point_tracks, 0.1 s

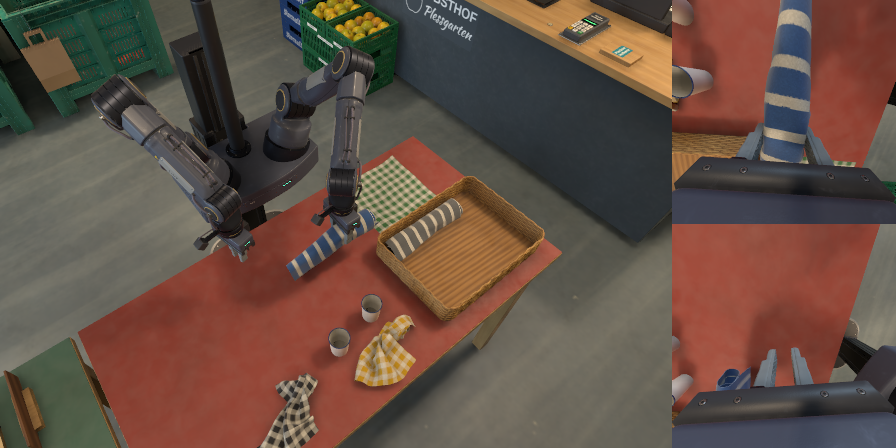R -266 84 1227, 1 59 81, -77 -51 38, 20. L 15 26 1295, 0 58 81, -61 -65 46, 52. Base. Camera 1216, -1 -59 -80
0: (230.1, 228.0, 1.130)
1: (243.7, 257.3, 1.219)
2: (233.6, 249.5, 1.234)
10: (340.7, 206.7, 1.197)
11: (332.7, 223.7, 1.312)
12: (347.9, 240.0, 1.279)
base: (0.000, 0.000, 0.000)

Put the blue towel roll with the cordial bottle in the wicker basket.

0: (233.8, 222.9, 1.139)
1: (246.9, 252.4, 1.228)
2: (237.2, 244.5, 1.244)
10: (351.5, 201.3, 1.178)
11: (342.9, 219.1, 1.291)
12: (356.5, 233.6, 1.264)
